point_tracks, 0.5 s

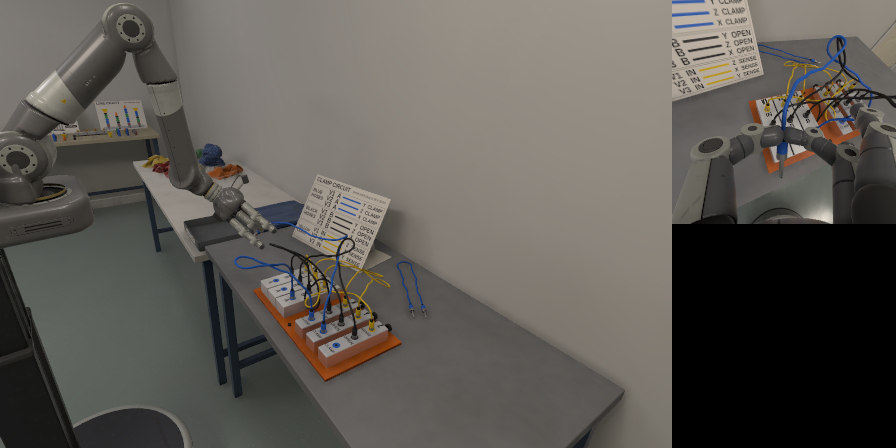R -229 9 1220, 76 56 33, 19 29 -94, 0, tips 0 -13 158, 30 95 176, 0 9 160, -30 95 176. Base. Camera 1619, 3 -91 -41
0: (231.8, 204.4, 1.181)
1: (263.6, 224.9, 1.230)
2: (263.7, 226.8, 1.211)
3: (0.000, -0.013, 0.158)
4: (0.030, 0.095, 0.176)
5: (0.000, 0.009, 0.160)
6: (-0.030, 0.095, 0.176)
base: (0.000, 0.000, 0.000)

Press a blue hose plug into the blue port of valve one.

0: (226.7, 231.4, 1.215)
1: (263.3, 240.5, 1.254)
2: (263.1, 243.1, 1.236)
3: (0.000, 0.002, 0.148)
4: (0.030, 0.094, 0.176)
5: (0.000, -0.015, 0.143)
6: (-0.030, 0.095, 0.177)
